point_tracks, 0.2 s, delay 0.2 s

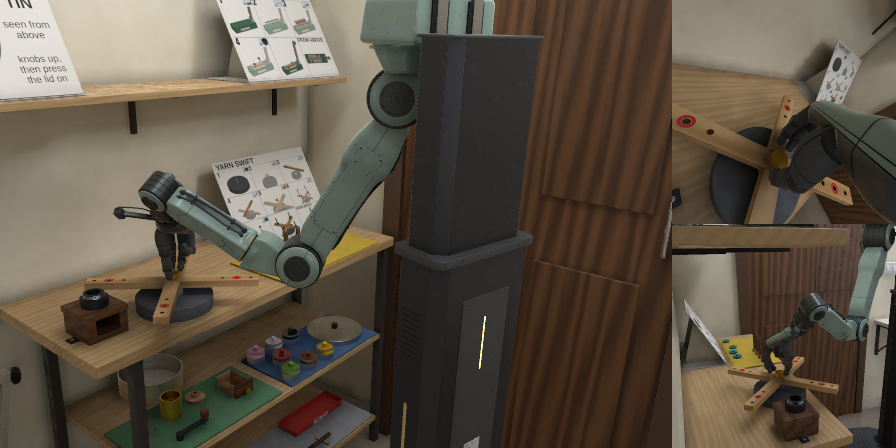R -404 109 1533, -3 95 31, 4 -30 95, 40, tips 19 26 149, 31 86 150, 8 85 149, -13 48 79. Base. Camera 1504, 2 -95 -30
0: (169.1, 220.9, 1.496)
1: (168.3, 271.7, 1.504)
2: (175.2, 262.7, 1.561)
3: (0.019, 0.026, 0.149)
4: (0.031, 0.086, 0.150)
5: (0.008, 0.085, 0.149)
6: (-0.013, 0.048, 0.079)
base: (0.000, 0.000, 0.000)

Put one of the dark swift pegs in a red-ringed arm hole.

0: (168.3, 211.7, 1.489)
1: (167.5, 262.9, 1.497)
2: (174.6, 254.1, 1.554)
